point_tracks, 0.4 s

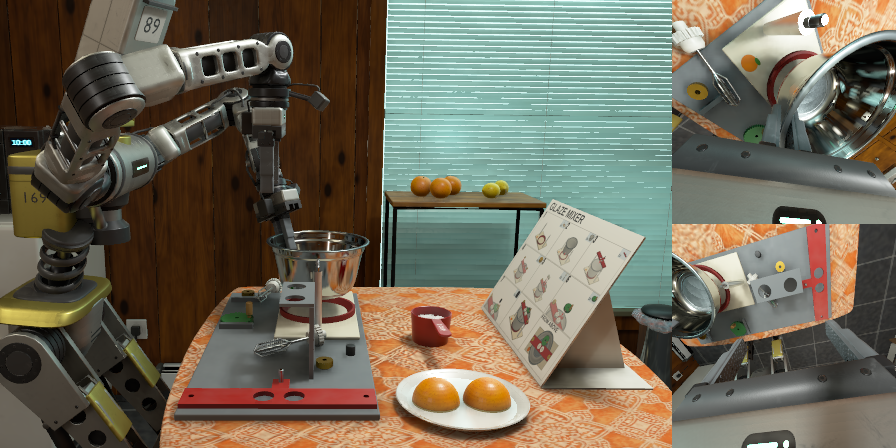R -111 -73 1046, -1 98 19, 3 19 -98, 110. L -109 51 1417, 27 96 -9, 67 -25 -70, 10. Base. Camera 1227, 1 -98 -19
0: (268.7, 107.1, 1.024)
1: (271.9, 175.3, 1.110)
2: (265.8, 184.7, 0.982)
10: (273.3, 195.1, 1.427)
11: (291.3, 243.9, 1.406)
12: (283.1, 246.9, 1.427)
base: (0.000, 0.000, 0.000)

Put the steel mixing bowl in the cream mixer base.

0: (268.6, 107.1, 1.024)
1: (271.8, 175.3, 1.110)
2: (265.8, 184.7, 0.982)
10: (273.1, 201.4, 1.431)
11: (291.0, 250.2, 1.410)
12: (283.6, 253.0, 1.429)
